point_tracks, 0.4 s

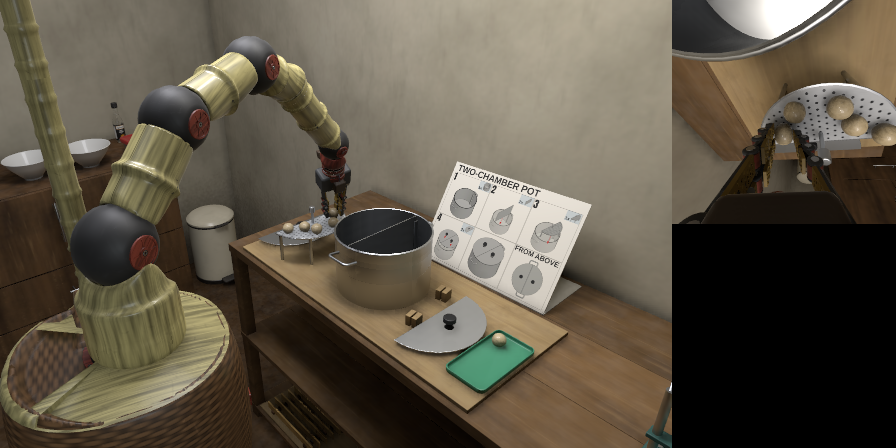R -10 -45 1638, -1 60 80, -89 36 -29, 29. Base. Camera 860, -3 -89 -46
0: (332.1, 182.2, 1.542)
1: (338.9, 205.3, 1.645)
2: (324.5, 211.1, 1.631)
base: (0.000, 0.000, 0.000)

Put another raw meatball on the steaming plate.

0: (332.4, 185.9, 1.552)
1: (339.3, 208.4, 1.656)
2: (325.1, 214.2, 1.642)
